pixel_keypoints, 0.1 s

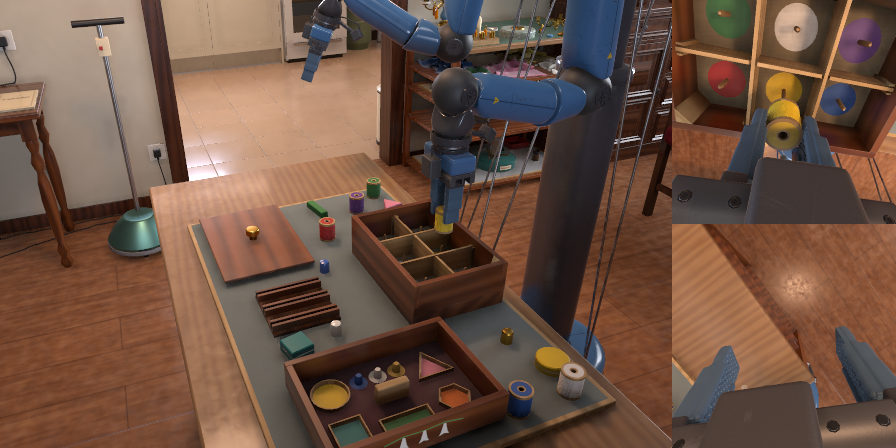R -67 -402 1542, -32 81 50, 9 -50 86, 94. L 198 -23 1070, 2 87 49, -37 -45 81, 32. Base. Camera 1436, -2 -87 -50

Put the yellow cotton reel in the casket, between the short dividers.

R487204500 L612395504599478502613494506 B500500500
